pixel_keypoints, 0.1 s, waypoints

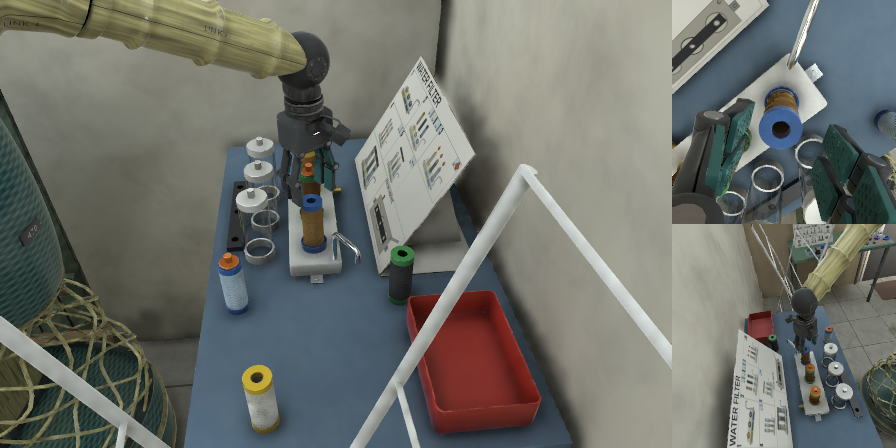R -49 -70 952, 2 78 63, -77 41 -49, 60. Camera 721, -3 -78 -63

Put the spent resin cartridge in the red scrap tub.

R470355506491431505456456506
